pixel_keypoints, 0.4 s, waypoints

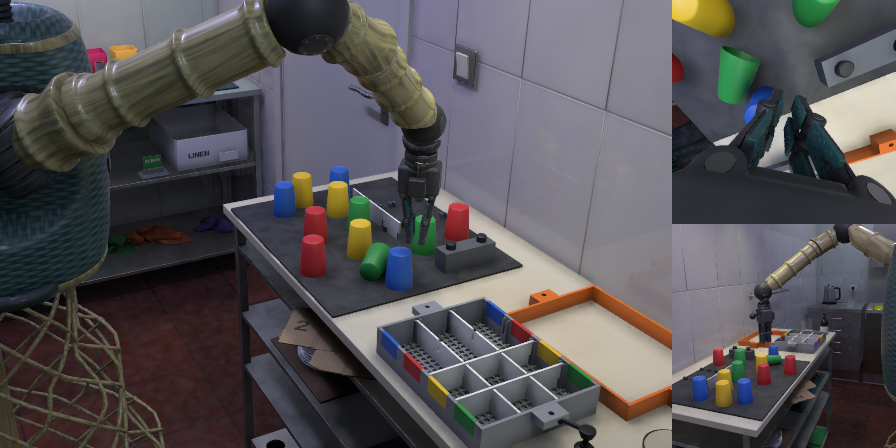R 163 15 1632, -1 90 43, 97 10 -20, 13. Base. Camera 841, 1 -90 -44

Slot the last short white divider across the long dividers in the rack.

R558388579549466574563465581 B500500500
